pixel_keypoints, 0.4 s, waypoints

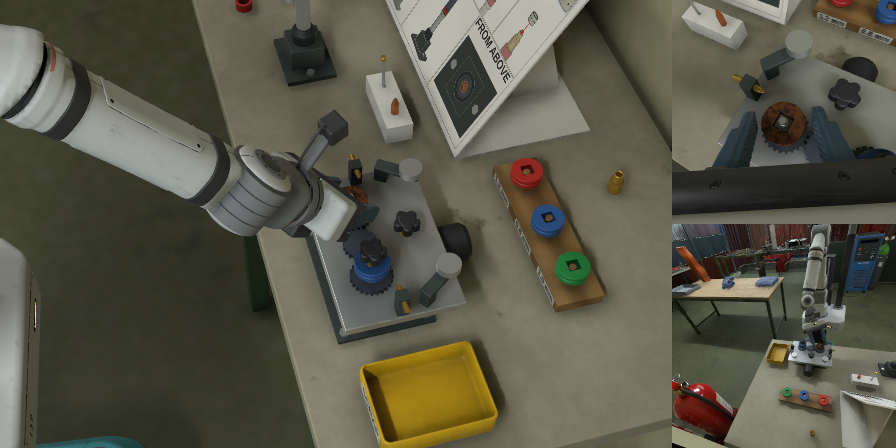R 16 -29 1227, 46 2 89, 74 55 -39, 50. Camera 1072, 0 -59 -81

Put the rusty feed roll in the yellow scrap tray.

R461457500497446496527479503
